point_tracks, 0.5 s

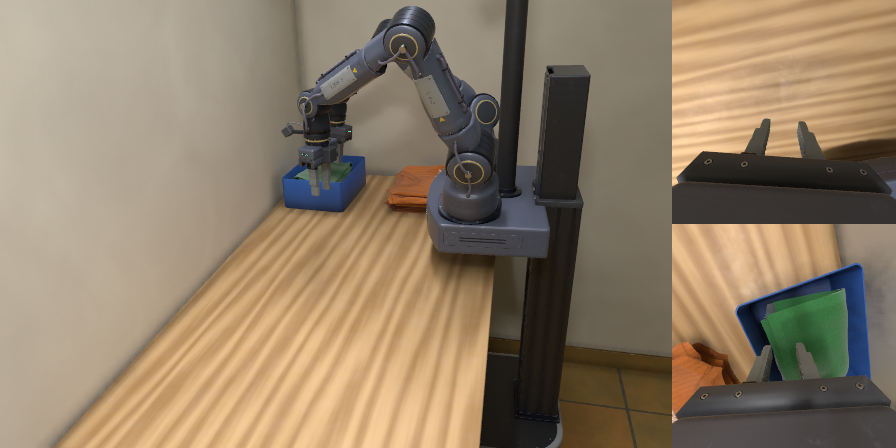R -9 -223 2039, -5 89 45, -84 -28 46, 34. L -39 -93 1554, 5 91 41, 55 -37 75, 39. Base. Camera 809, -5 -91 -41
0: (334.1, 123.0, 1.985)
1: (339.0, 159.1, 2.026)
2: (325.6, 155.4, 2.051)
10: (316.9, 142.2, 1.504)
11: (326.3, 183.3, 1.576)
12: (313.5, 190.7, 1.532)
base: (0.000, 0.000, 0.000)

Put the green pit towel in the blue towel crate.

0: (336.6, 132.5, 1.995)
1: (341.2, 167.6, 2.043)
2: (326.1, 164.6, 2.056)
10: (317.0, 142.0, 1.504)
11: (326.3, 183.1, 1.576)
12: (313.5, 190.6, 1.532)
